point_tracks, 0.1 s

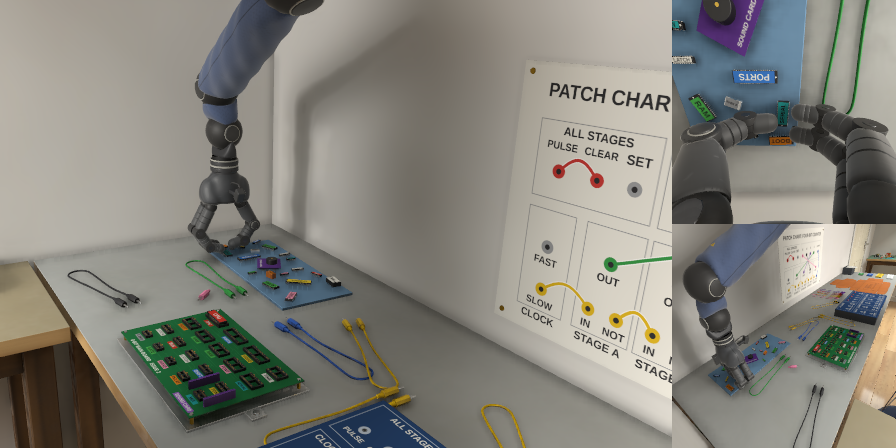R -247 55 1423, -4 95 30, -86 12 -50, 14, tips 0 -19 159, 15 18 160, -15 18 160. Camera 507, 4 -95 -30
0: (223.7, 195.8, 1.387)
1: (231.4, 246.7, 1.431)
2: (216.9, 248.8, 1.414)
3: (0.000, -0.019, 0.159)
4: (0.015, 0.018, 0.160)
5: (-0.015, 0.018, 0.160)

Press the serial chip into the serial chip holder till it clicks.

0: (224.5, 198.6, 1.389)
1: (232.3, 249.4, 1.433)
2: (217.7, 251.5, 1.416)
3: (0.000, -0.018, 0.158)
4: (0.015, 0.017, 0.159)
